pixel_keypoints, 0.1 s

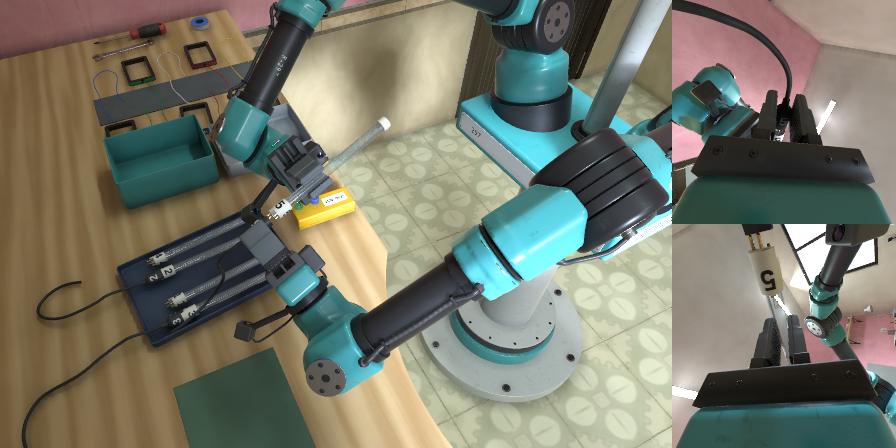R -31 -62 741, 40 29 -87, 52 71 48, 13. L -111 15 723, -64 -77 -6, 13 -3 -99, 19. Camera 811, 0 -65 -76

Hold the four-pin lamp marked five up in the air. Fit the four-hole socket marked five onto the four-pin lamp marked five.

R451408500473425504481441496 L477610501421511514422512488
